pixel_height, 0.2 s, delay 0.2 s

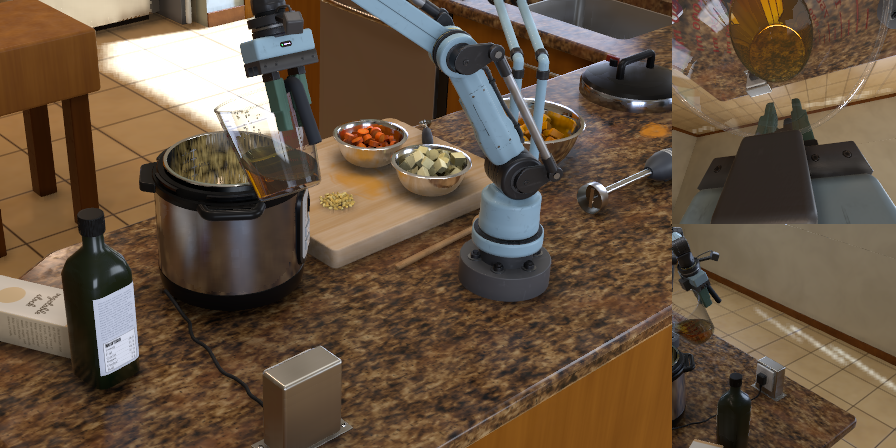R -50 639 1486, 23 91 -34, 83 0 56, 23. Camera 1017, 1 48 88, 100 -2 0

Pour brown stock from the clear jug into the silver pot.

R320123380512475510477
